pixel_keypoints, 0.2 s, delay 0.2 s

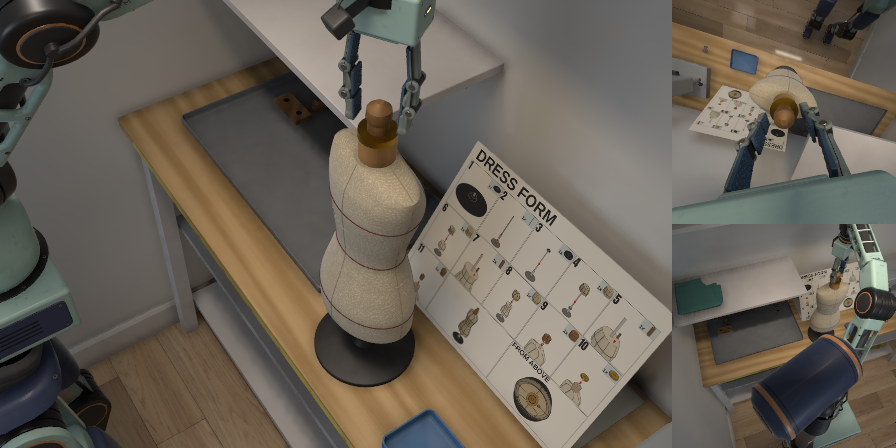R 53 -140 989, -1 66 75, -90 -33 28, 56. Base. Camera 1168, 1 -66 -75

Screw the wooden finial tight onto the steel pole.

R528155480565299473507281481 B500500500
